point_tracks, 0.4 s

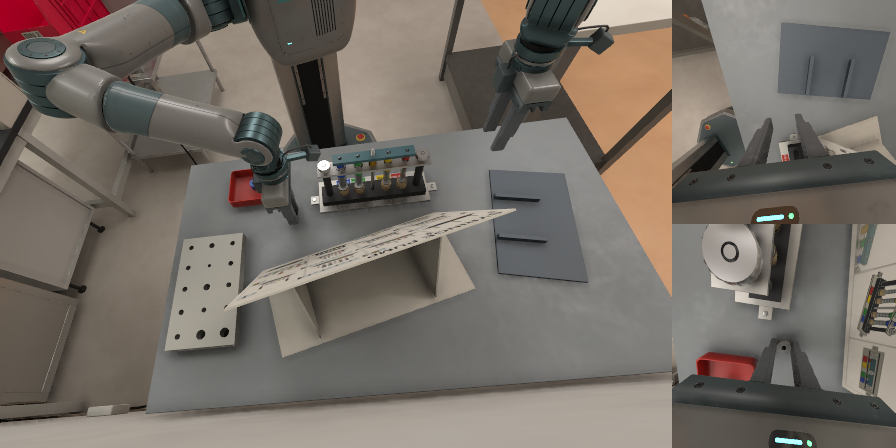R -105 -25 751, 10 46 88, 7 88 -47, 26. L 329 -184 639, 10 46 88, 7 88 -47, 42. Camera 659, -10 -46 -88
0: (278.8, 184.7, 0.645)
1: (291.8, 204.6, 0.762)
2: (291.9, 220.9, 0.741)
10: (518.3, 84.7, 0.533)
11: (498.5, 145.8, 0.625)
12: (489.1, 123.3, 0.654)

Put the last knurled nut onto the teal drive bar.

0: (278.9, 184.6, 0.645)
1: (291.9, 209.1, 0.756)
2: (292.0, 216.2, 0.747)
10: (550.1, 86.6, 0.548)
11: (526.5, 145.9, 0.639)
12: (516.1, 123.9, 0.668)
